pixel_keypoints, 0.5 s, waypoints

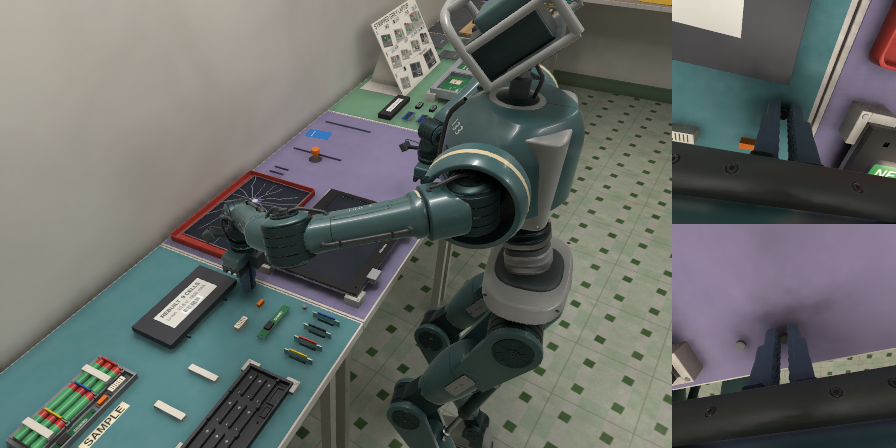R 259 -83 1637, 1 79 61, 47 -54 70, 9. L -207 144 1341, 0 80 60, 47 -53 71, 10. Base. Camera 937, -1 -80 -60

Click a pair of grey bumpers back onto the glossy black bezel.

R592397495587454498590448494 L408523494415579492410586497
